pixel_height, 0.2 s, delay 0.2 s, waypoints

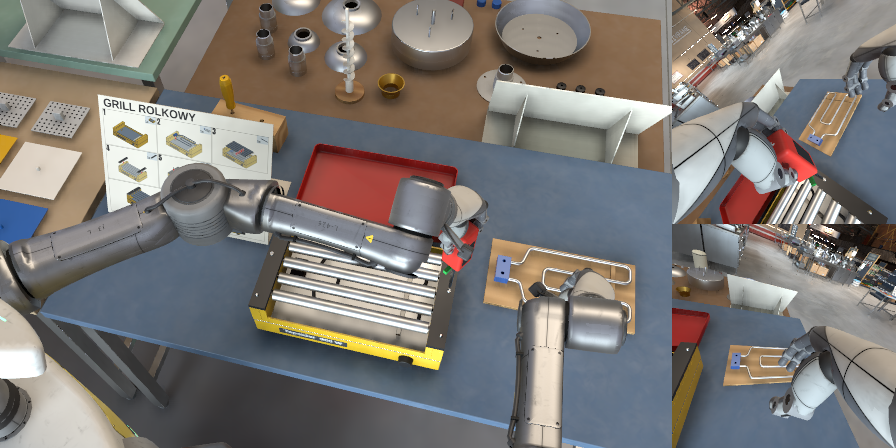R 356 1030 489, -19 97 18, 68 0 73, 49, tips 13 18 134, 25 83 135, 6 84 135, -11 84 131. L 180 954 581, 1 100 -1, -70 0 -72, 36, tips 14 -24 134, 26 -76 135, 8 -76 135, -11 -47 60. Base. Camera 1280, -3 84 54, 100 4 0

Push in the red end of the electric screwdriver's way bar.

R559302250500500500499t500499500i500500501m500500500r500500500 L459239324500500500486t503463487i498518495m499518493r500501500 B500501499
